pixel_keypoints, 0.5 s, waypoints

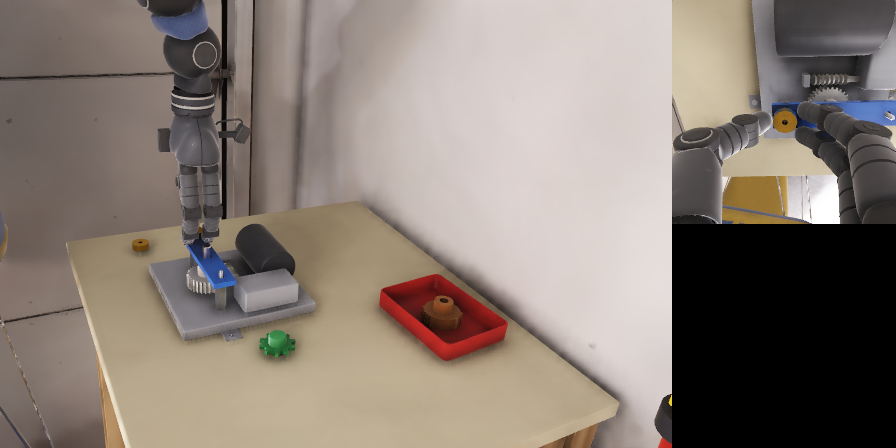R -218 0 959, -9 90 43, 39 43 -82, 27, tips 0 -25 177, 15 24 178, -15 24 178. Camera 1371, 8 -90 -43

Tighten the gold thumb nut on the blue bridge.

R357389498345495482370503516t500500500i500500500m500499500
